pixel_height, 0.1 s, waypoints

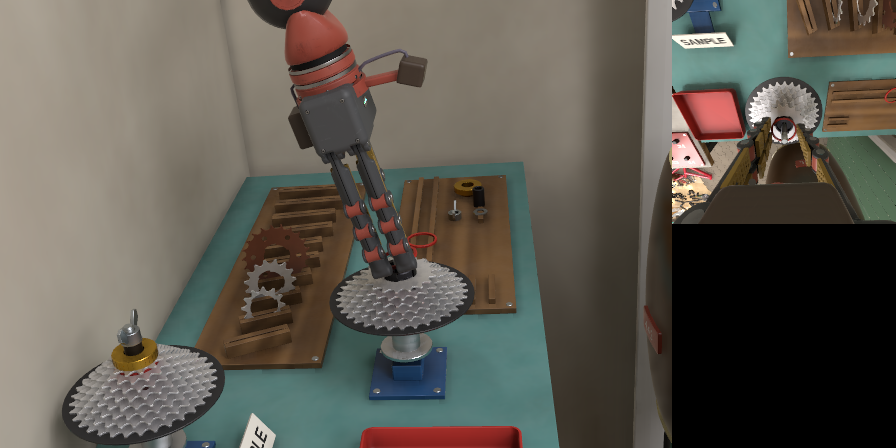R 7 422 826, 24 97 -3, 14 0 99, 40. Base. Camera 577, -5 43 90, 99 12 0

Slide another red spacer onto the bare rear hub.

R389247149500500500493 B500500500
